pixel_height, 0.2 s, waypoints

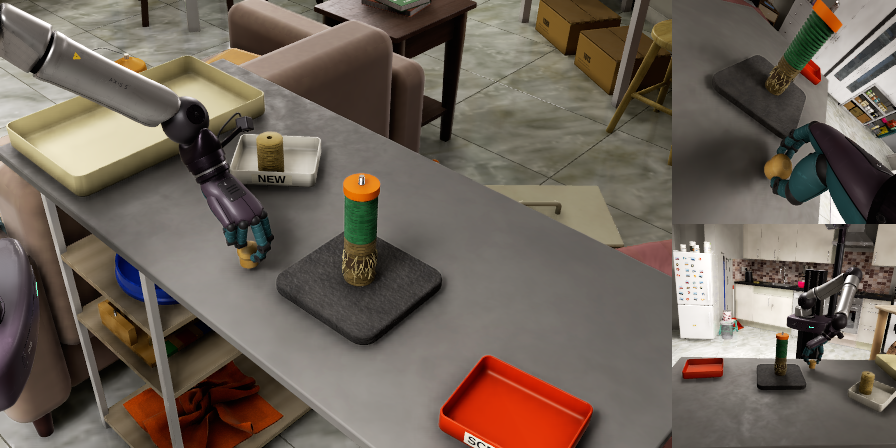R -147 846 1055, 0 100 0, 74 0 -67, 31, tips 14 24 124, 23 69 125, 7 70 125, -10 43 56, -22 42 51. Base. Camera 889, 0 60 80, 100 0 0

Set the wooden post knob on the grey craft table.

R248247040500500500485t501517496i499493498m500492498r500500500l501499501 B500500500
